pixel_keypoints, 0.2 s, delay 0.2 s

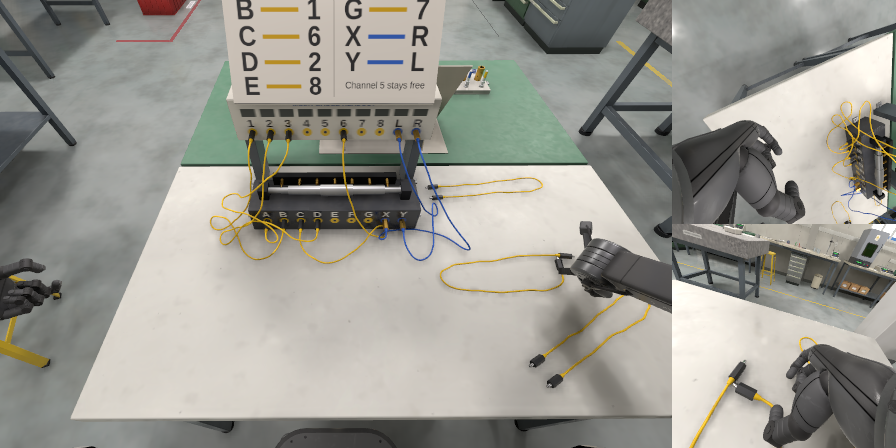R 542 116 711, -5 21 98, 98 22 1, 23, tips 13 15 91, 13 65 91, 5 37 62, -8 34 55, -18 33 50. L -439 81 490, 92 -19 35, 17 -59 -79, 23, tips 14 -15 91, 14 -64 92, 6 -37 62, -8 -34 55, -18 -33 50. Base. Head 0 53. Camera 677, 0 -61 -80

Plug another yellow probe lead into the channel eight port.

R784570509727571508743577508t501503500i500498500m500500500l500500500 L129606500211564496228586503t500501501i500500500m500500500r500500499l500500500 B500500500
